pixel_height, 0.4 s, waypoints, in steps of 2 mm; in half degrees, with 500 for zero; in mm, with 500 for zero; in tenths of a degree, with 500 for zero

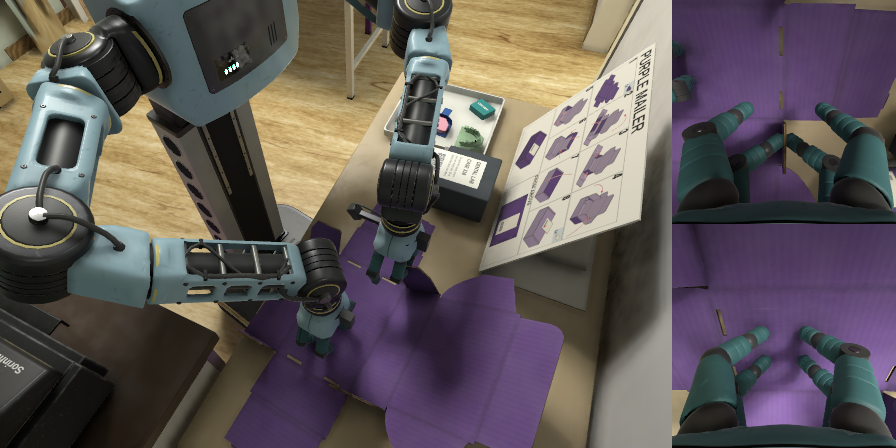R -48 717 264, 0 100 0, 50 0 86, 30, tips 19 -23 131, 19 23 131, -19 23 131, -19 -23 131. L 76 672 366, 1 100 -1, 51 0 86, 63, tips 19 40 131, 19 -40 131, -19 -6 126, -19 8 126. Base. Camera 1535, -4 83 56, 100 5 0

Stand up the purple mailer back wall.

R326331406500500500498t500502500i500500500m500501500r500499500 L374264416501500502501t500500500i500500500m500513493r500486493 B500500500
